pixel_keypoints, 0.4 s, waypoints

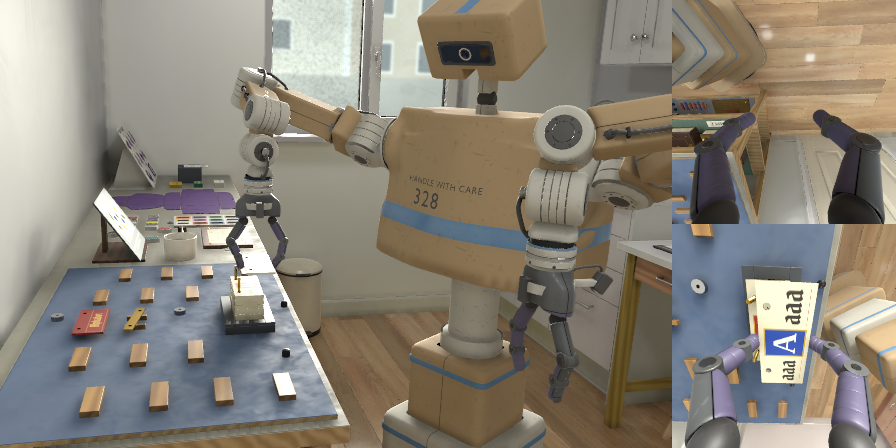R -164 79 1340, -3 97 23, 97 -2 23, 53, tips 0 -35 146, 0 35 146. L 261 196 830, -4 97 22, 24 22 -94, 68, tips 0 43 146, 0 -42 147. Base. Camera 518, 3 -97 -22

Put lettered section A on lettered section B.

R415476499400560500429560498t500507499i500490498 L708592500718747497680700503t500500500i500499500 B500500500
